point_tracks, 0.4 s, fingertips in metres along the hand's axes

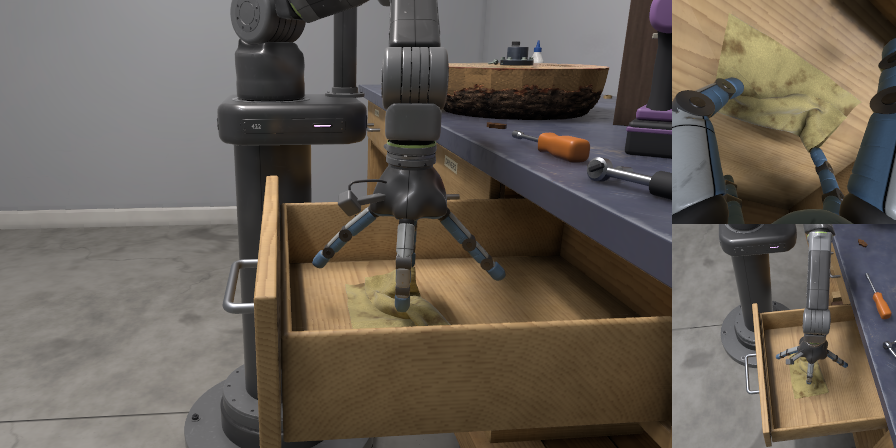R 91 69 750, 0 95 31, 17 -31 93, 117, tips 0 -69 147, 114 0 129, 0 64 147, -115 0 129. Camera 953, 0 -96 -30
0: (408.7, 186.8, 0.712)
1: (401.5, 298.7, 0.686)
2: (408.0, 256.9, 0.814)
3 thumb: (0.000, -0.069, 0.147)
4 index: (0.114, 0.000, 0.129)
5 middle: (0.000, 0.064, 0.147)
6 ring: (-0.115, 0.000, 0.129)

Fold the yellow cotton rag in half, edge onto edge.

0: (413.4, 190.0, 0.701)
1: (392.1, 296.1, 0.695)
2: (423.9, 266.3, 0.784)
3 thumb: (0.000, -0.056, 0.147)
4 index: (0.115, 0.000, 0.129)
5 middle: (0.000, 0.044, 0.146)
